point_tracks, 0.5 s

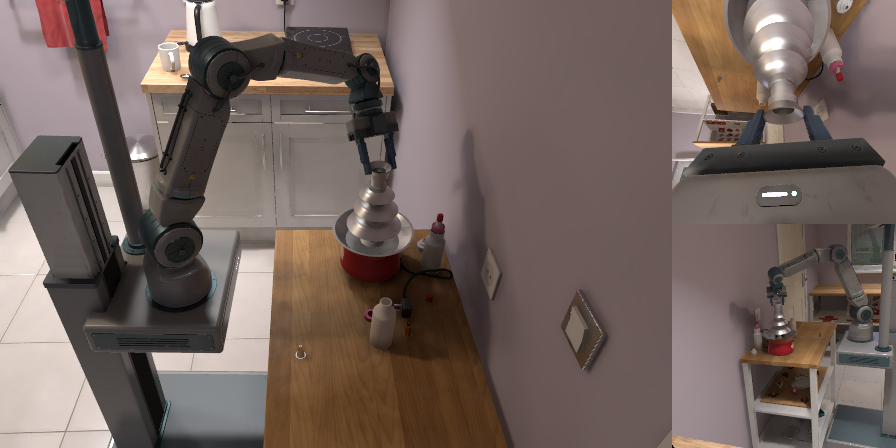R 104 -134 1231, 21 97 10, 91 -23 33, 55. Base. Camera 975, 4 -78 -63
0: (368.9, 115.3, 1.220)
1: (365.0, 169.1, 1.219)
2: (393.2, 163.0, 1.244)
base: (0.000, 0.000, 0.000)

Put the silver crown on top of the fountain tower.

0: (368.5, 119.4, 1.226)
1: (366.5, 172.5, 1.227)
2: (390.8, 167.2, 1.248)
